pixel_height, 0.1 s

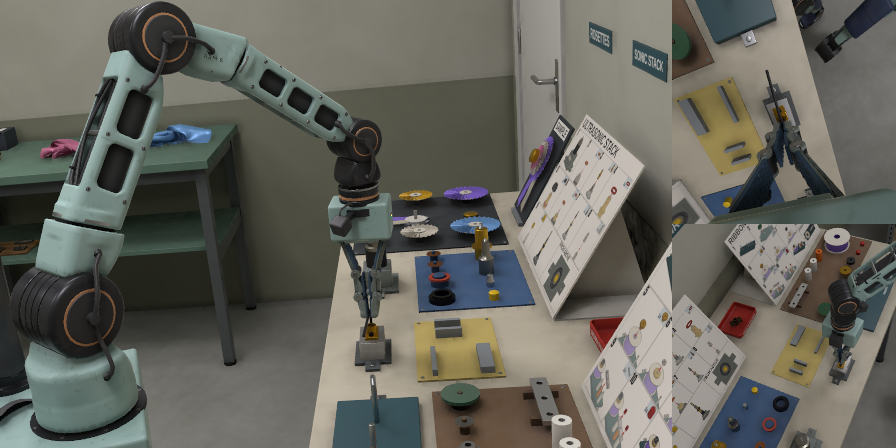R -1 565 1277, 0 100 0, -99 0 14, 3. Base. Camera 646, -3 31 95, 100 10 0

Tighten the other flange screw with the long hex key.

R368304080500500500497
